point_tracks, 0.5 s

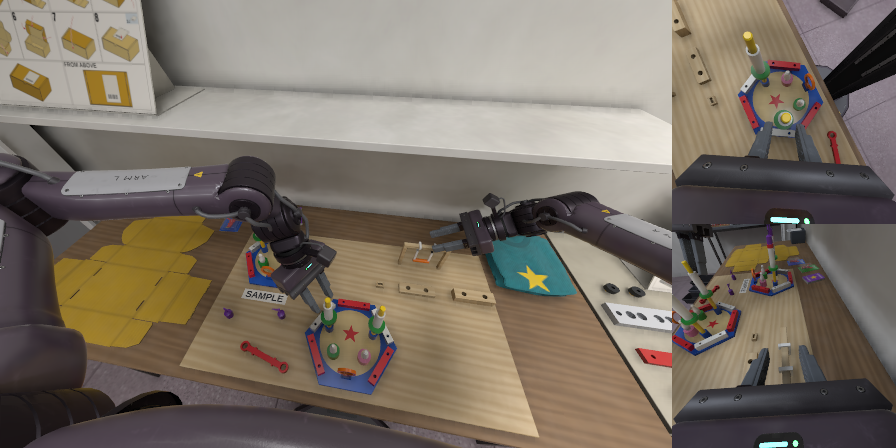R 276 47 618, -83 28 49, 16 -72 68, 42. L -32 162 480, 33 81 48, -63 57 -53, 32. Base. Camera 618, 0 -69 -73
0: (485.4, 228.5, 0.559)
1: (436.8, 248.9, 0.597)
2: (433.6, 231.6, 0.639)
10: (296.9, 257.0, 0.423)
11: (311.9, 307.7, 0.466)
12: (328.0, 289.5, 0.494)
base: (0.000, 0.000, 0.000)

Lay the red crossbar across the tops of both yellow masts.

0: (485.4, 228.6, 0.560)
1: (436.7, 248.9, 0.597)
2: (433.5, 231.7, 0.639)
10: (262.9, 268.4, 0.421)
11: (284.5, 318.3, 0.462)
12: (300.8, 298.1, 0.492)
